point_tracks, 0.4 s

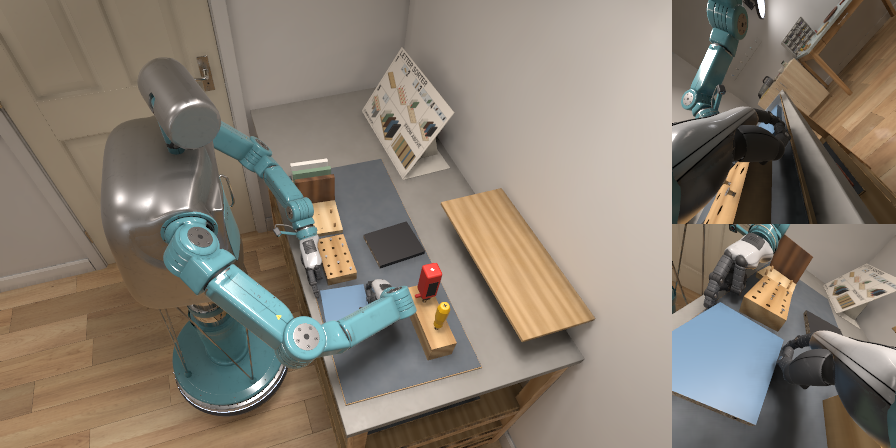R 110 237 1351, -14 65 75, -2 -76 65, 0, tips 33 78 94, 29 110 121, 5 40 64. L -59 173 1428, 20 81 56, -26 -51 82, 0, tips 33 -78 94, 29 -110 121, 6 -40 64. Base. Camera 1219, 0 -63 -78
0: (382.2, 282.4, 1.261)
1: (373.3, 308.4, 1.344)
2: (372.8, 302.4, 1.357)
3: (0.033, 0.078, 0.094)
4: (0.029, 0.110, 0.121)
5: (0.005, 0.040, 0.064)
10: (306.6, 249.2, 1.361)
11: (314.9, 277.8, 1.436)
12: (316.3, 281.8, 1.419)
13: (0.033, -0.078, 0.094)
14: (0.029, -0.110, 0.121)
15: (0.006, -0.040, 0.064)
base: (0.000, 0.000, 0.000)

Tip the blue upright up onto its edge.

0: (382.2, 282.7, 1.262)
1: (373.4, 308.6, 1.345)
2: (372.9, 302.6, 1.358)
4: (0.029, 0.109, 0.121)
5: (0.005, 0.041, 0.064)
10: (306.6, 249.6, 1.362)
11: (314.9, 278.2, 1.437)
12: (316.3, 282.1, 1.421)
13: (0.032, -0.078, 0.094)
14: (0.029, -0.109, 0.122)
